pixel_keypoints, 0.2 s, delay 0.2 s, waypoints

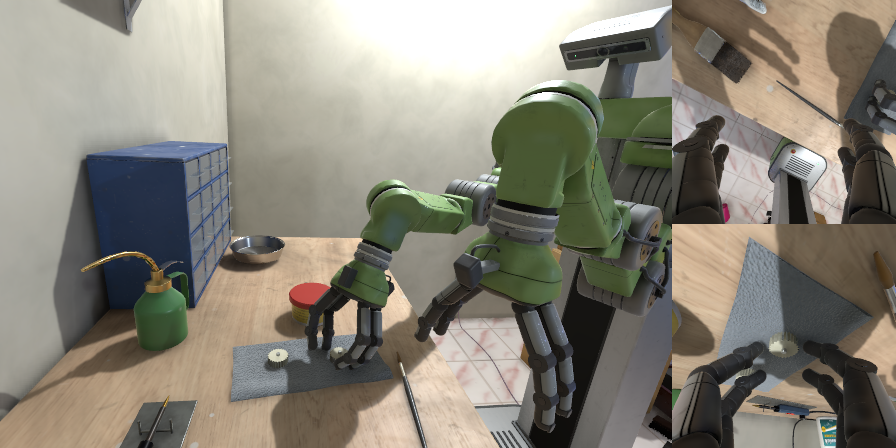R -3 204 540, -39 92 -8, 71 24 -66, 43, tips 18 -30 147, 18 29 147, -18 29 147, -18 -29 147. L 166 156 378, -13 96 24, -56 -27 78, 126, tips 18 74 147, 18 -74 147, -18 -74 147, -18 74 147. Camera 376, 5 -96 -29

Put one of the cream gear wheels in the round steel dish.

R525583500486676494509700506t500505500i500495500m500495500r500506500 L672556499
